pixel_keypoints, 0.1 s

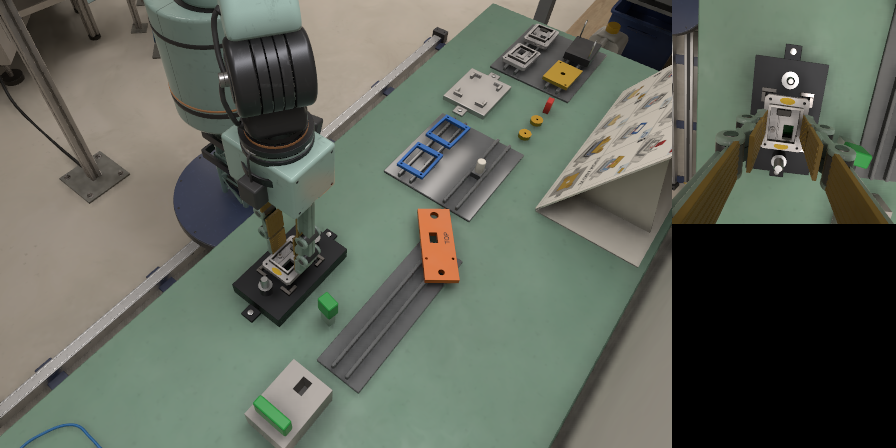R -72 38 839, -1 59 81, 77 52 -37, 44. Camera 1676, 1 -59 -81

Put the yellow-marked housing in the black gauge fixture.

R448464503440523500465549505
